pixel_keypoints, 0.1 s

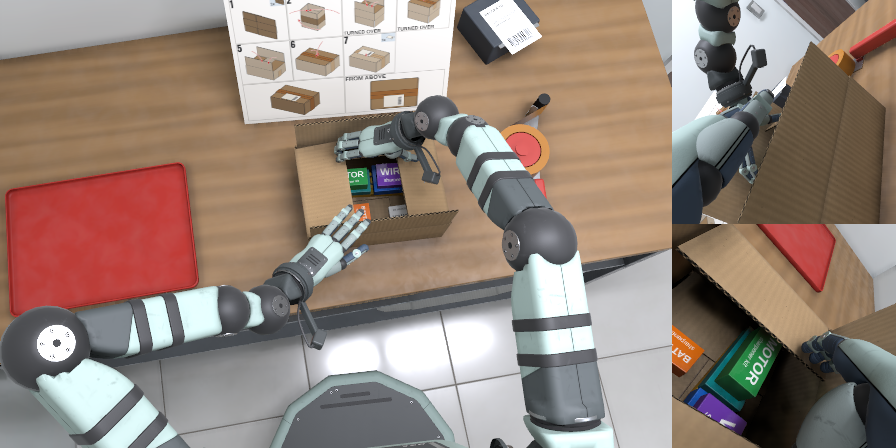R 77 -119 1179, 8 24 97, -99 -4 10, 81, tips 11 -31 89, 18 110 90, 4 111 91, -11 111 88. L -4 57 1056, 16 3 99, -60 79 8, 24, tips 46 -87 63, 22 -121 81, 3 -127 88, -15 -122 82. Base. Camera 1222, 1 -26 -97

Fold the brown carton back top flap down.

R542368522563403524513405515t501500500i500500500m500499501r501499500 L493558526498568524515534522t500500500i500501501m500498497r500500500 B500500500
